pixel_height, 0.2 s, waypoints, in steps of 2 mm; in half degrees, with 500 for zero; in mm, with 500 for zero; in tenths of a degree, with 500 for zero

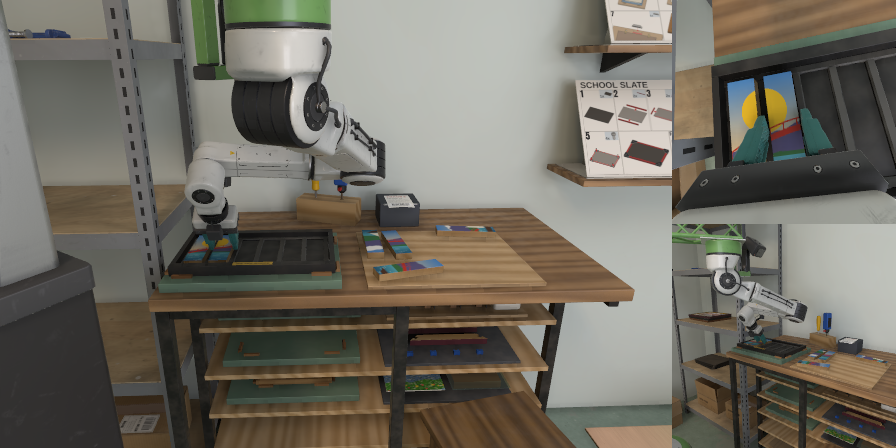R -278 430 1071, -3 82 57, 100 0 4, 46. Base. Camera 1335, 0 34 94, 100 0 0

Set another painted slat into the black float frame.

R222235462500500500510 B500500500
